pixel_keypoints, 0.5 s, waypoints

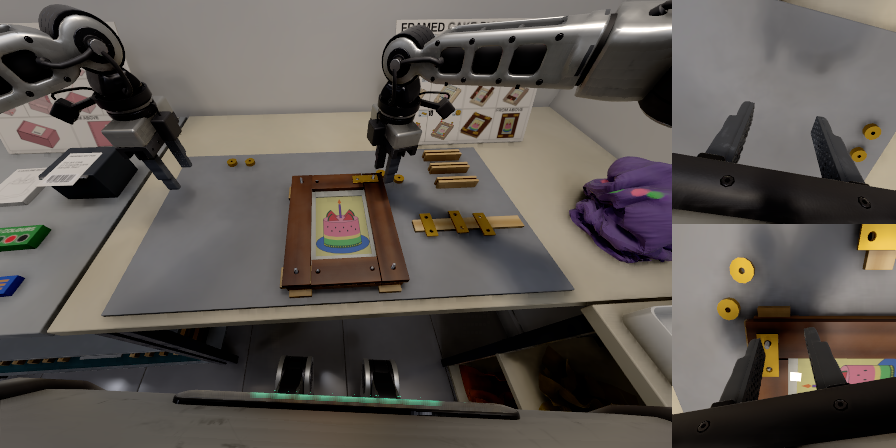R 106 -118 491, 0 60 80, 28 77 -57, 39. L -314 -103 446, 0 60 80, -5 -80 60, 56. Base. Head 2 53. Camera 407, 0 -60 -80

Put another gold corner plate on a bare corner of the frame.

R620358431583429435609449455 L300331500 B500500500 E500500
